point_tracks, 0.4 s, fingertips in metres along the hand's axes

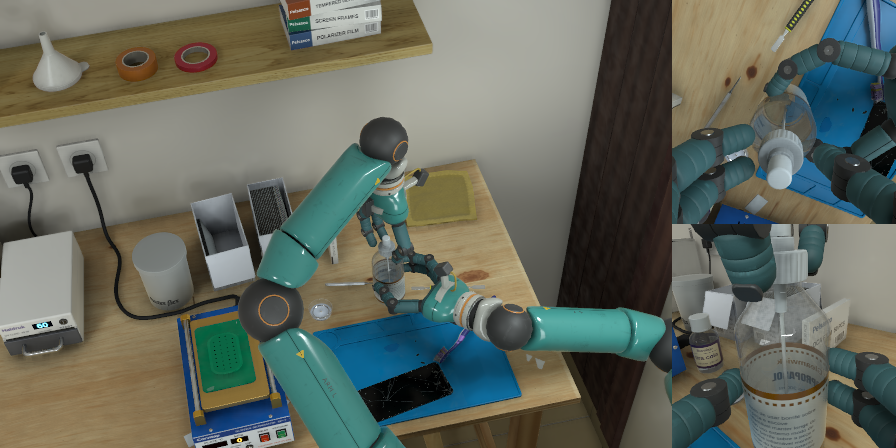R 97 91 1565, -75 -31 59, 63 -60 49, 47, tips 0 -32 145, 12 32 146, -12 32 146. L 85 37 1515, 6 68 73, 55 59 -59, 37, tips 0 27 145, 12 -26 147, -12 -26 147. Camera 1315, -7 -68 -73
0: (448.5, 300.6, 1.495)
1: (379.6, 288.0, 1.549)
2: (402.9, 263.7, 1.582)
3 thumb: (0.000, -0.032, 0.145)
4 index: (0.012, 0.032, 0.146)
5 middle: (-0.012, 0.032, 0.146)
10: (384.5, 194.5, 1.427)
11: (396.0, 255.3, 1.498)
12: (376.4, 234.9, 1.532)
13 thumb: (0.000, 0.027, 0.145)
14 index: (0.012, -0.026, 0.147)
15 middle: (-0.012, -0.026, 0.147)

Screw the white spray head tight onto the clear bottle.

0: (448.5, 300.8, 1.494)
1: (382.1, 285.4, 1.552)
2: (400.5, 266.3, 1.578)
3 thumb: (0.000, -0.005, 0.137)
4 index: (0.012, 0.010, 0.140)
5 middle: (-0.012, 0.010, 0.140)
10: (385.0, 193.7, 1.429)
11: (403.6, 245.6, 1.512)
12: (369.6, 243.2, 1.520)
14 index: (0.012, -0.027, 0.147)
15 middle: (-0.012, -0.027, 0.147)
